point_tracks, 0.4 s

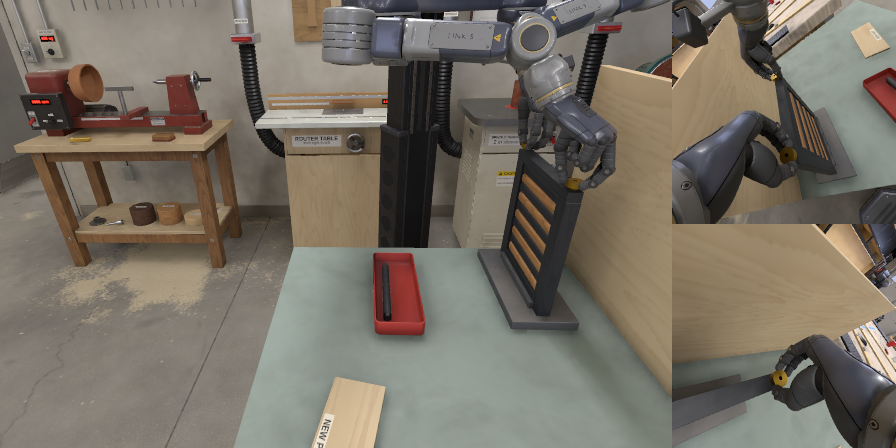R 410 -77 683, 3 88 47, 69 32 -65, 19, tips 14 28 124, 24 62 125, 6 61 124, -10 42 57, -22 41 51. L 424 -179 878, 3 88 48, -14 -47 87, 19, tips 16 -26 124, 24 -60 125, 6 -60 125, -10 -40 58, -21 -40 53. Base. Camera 578, -3 -88 -47
0: (594.9, 106.1, 0.627)
1: (563.6, 175.2, 0.695)
2: (588.5, 180.9, 0.670)
3: (0.014, 0.028, 0.124)
4: (0.024, 0.062, 0.125)
5: (0.006, 0.061, 0.124)
6: (-0.010, 0.042, 0.057)
7: (-0.022, 0.041, 0.051)
10: (540.1, 84.2, 0.821)
11: (523.6, 138.8, 0.895)
12: (533.5, 144.0, 0.861)
13: (0.016, -0.026, 0.124)
14: (0.024, -0.060, 0.125)
15: (0.006, -0.060, 0.125)
16: (-0.010, -0.040, 0.058)
17: (-0.021, -0.040, 0.053)
base: (0.000, 0.000, 0.000)

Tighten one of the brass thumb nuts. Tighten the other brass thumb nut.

0: (595.8, 105.9, 0.626)
1: (572.0, 175.3, 0.692)
2: (581.0, 180.4, 0.671)
3: (0.017, 0.046, 0.119)
4: (0.022, 0.052, 0.122)
5: (0.006, 0.056, 0.123)
6: (-0.010, 0.042, 0.056)
7: (-0.021, 0.041, 0.051)
10: (539.9, 84.0, 0.822)
11: (528.9, 139.6, 0.888)
12: (527.6, 142.6, 0.870)
13: (0.015, -0.046, 0.118)
14: (0.022, -0.050, 0.122)
15: (0.006, -0.050, 0.120)
16: (-0.010, -0.041, 0.058)
17: (-0.021, -0.041, 0.052)
